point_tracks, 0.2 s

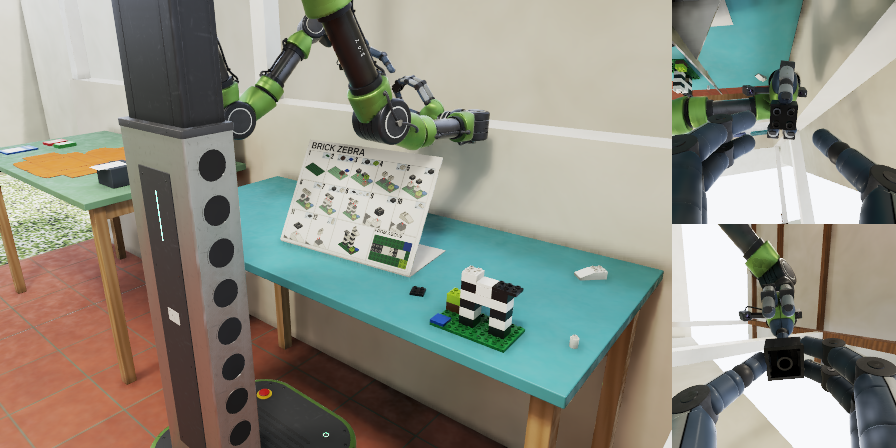R 183 -381 1505, -70 -70 14, 38 -52 -76, 25, tips 0 -21 144, 12 22 146, -12 21 147. L 134 -427 1518, 71 69 -16, 60 -48 64, 50, tips 0 34 145, 12 -33 146, -12 -33 146. Base. Camera 581, -2 -94 -35
0: (431.6, 115.7, 1.489)
1: (396.8, 92.4, 1.522)
2: (404.4, 80.8, 1.488)
3: (0.000, -0.021, 0.144)
4: (0.012, 0.022, 0.146)
5: (-0.012, 0.021, 0.147)
10: (352.1, 44.1, 1.536)
11: (389.2, 67.5, 1.540)
12: (375.6, 74.9, 1.495)
13: (0.000, 0.034, 0.145)
14: (0.012, -0.033, 0.146)
15: (-0.012, -0.033, 0.146)
base: (0.000, 0.000, 0.000)

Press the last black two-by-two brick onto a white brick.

0: (431.6, 115.8, 1.489)
1: (398.0, 90.6, 1.517)
2: (403.1, 82.9, 1.494)
3: (0.000, 0.007, 0.131)
4: (0.012, -0.004, 0.135)
5: (-0.012, -0.004, 0.136)
10: (352.0, 44.2, 1.536)
11: (389.2, 67.6, 1.539)
12: (375.5, 75.0, 1.495)
14: (0.012, -0.033, 0.147)
15: (-0.012, -0.033, 0.147)
